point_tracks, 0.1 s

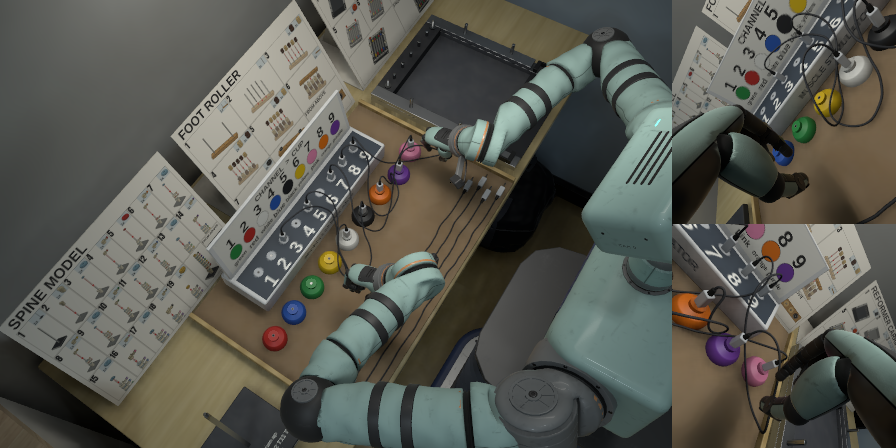R 215 -154 1356, 10 27 96, -74 -62 25, 12, tips 13 22 104, 13 57 106, 6 36 62. L 48 133 1225, -7 54 84, 86 45 -23, 12, tips 13 -22 104, 13 -56 105, 5 -36 62. Base. Camera 1273, -5 -44 -90
0: (437.6, 128.9, 1.241)
1: (440.3, 156.0, 1.352)
2: (428.9, 147.4, 1.360)
3: (0.013, 0.022, 0.104)
4: (0.013, 0.057, 0.106)
5: (0.006, 0.036, 0.062)
10: (366.2, 260.8, 1.124)
11: (366.7, 295.2, 1.221)
12: (352.4, 287.3, 1.228)
13: (0.013, -0.022, 0.104)
14: (0.013, -0.056, 0.105)
15: (0.005, -0.036, 0.062)
base: (0.000, 0.000, 0.000)

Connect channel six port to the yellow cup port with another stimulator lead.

0: (444.8, 144.4, 1.244)
1: (453.0, 164.0, 1.356)
2: (441.0, 155.7, 1.364)
3: (0.013, 0.023, 0.104)
5: (0.005, 0.036, 0.061)
10: (361.9, 281.5, 1.124)
11: (359.0, 321.6, 1.211)
12: (344.7, 313.3, 1.219)
13: (0.013, -0.021, 0.104)
14: (0.013, -0.057, 0.105)
